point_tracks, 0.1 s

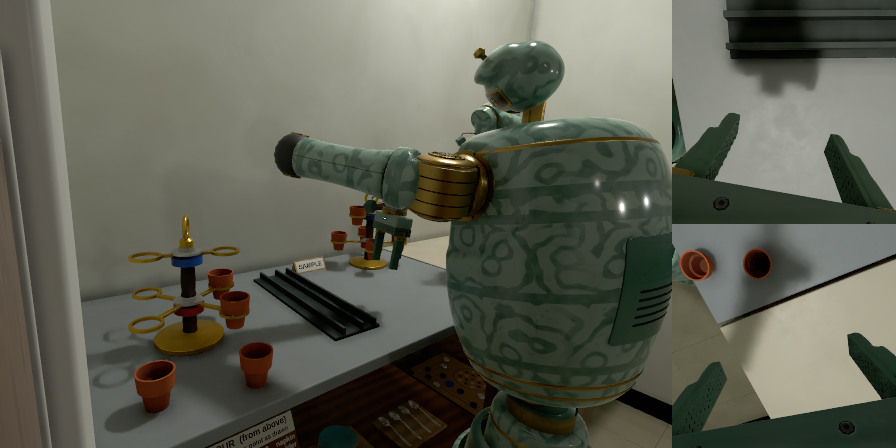R 462 -129 1200, -4 98 20, -49 -20 85, 110. L 125 92 952, -18 98 12, -38 -18 91, 78. Base. Camera 408, 4 -98 -20
0: (482.2, 145.3, 1.175)
1: (494.9, 185.4, 1.145)
2: (461.9, 181.1, 1.255)
10: (392.9, 213.2, 0.938)
11: (374.7, 254.1, 0.996)
12: (393.8, 264.3, 0.908)
base: (0.000, 0.000, 0.000)

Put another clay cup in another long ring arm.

0: (482.3, 145.3, 1.175)
1: (495.0, 185.4, 1.145)
2: (461.9, 181.1, 1.255)
10: (407.0, 213.6, 0.957)
11: (389.7, 252.3, 1.024)
12: (399.7, 262.9, 0.929)
